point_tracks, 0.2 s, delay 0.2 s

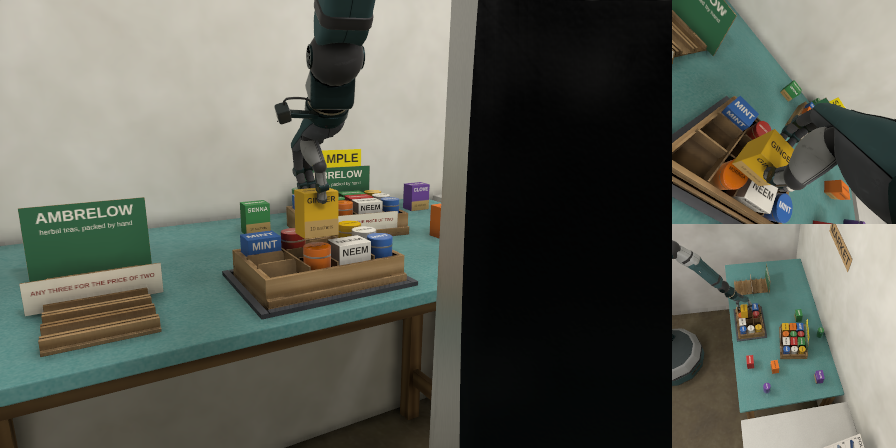R -36 -53 818, 13 95 30, -42 -22 88, 42, tips 15 19 124, 22 75 125, 4 76 125. Base. Camera 322, 0 -97 -25
0: (303.4, 119.2, 0.782)
1: (321.0, 194.5, 0.791)
2: (307.0, 188.4, 0.845)
3: (0.015, 0.019, 0.124)
4: (0.022, 0.075, 0.125)
5: (0.004, 0.076, 0.125)
base: (0.000, 0.000, 0.000)

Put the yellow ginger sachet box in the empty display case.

0: (304.4, 120.0, 0.784)
1: (320.0, 194.4, 0.799)
2: (309.4, 189.8, 0.841)
3: (0.016, 0.026, 0.123)
4: (0.021, 0.069, 0.125)
5: (0.004, 0.074, 0.124)
base: (-0.045, -0.001, 0.067)
